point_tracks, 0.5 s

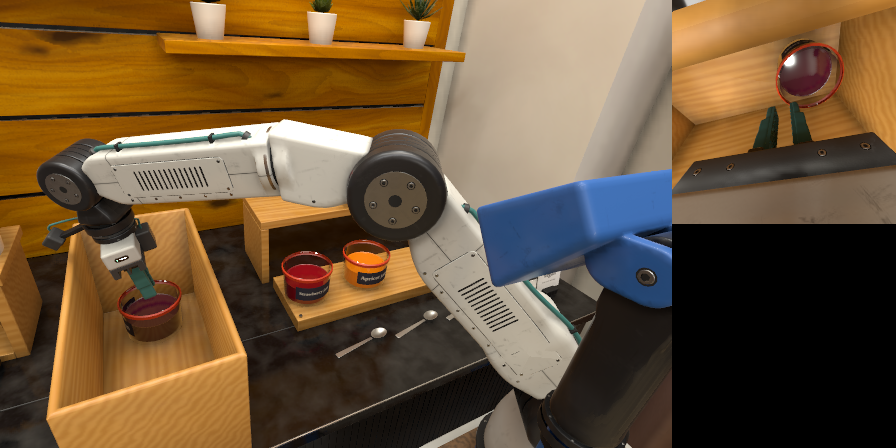R -329 108 667, 11 80 60, -46 -49 74, 18. Camera 586, 7 -87 -48
0: (115.4, 231.3, 0.596)
1: (147.3, 292.1, 0.653)
2: (145.3, 278.7, 0.681)

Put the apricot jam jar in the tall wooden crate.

0: (144.3, 166.4, 0.568)
1: (175.1, 235.8, 0.626)
2: (171.8, 224.3, 0.654)
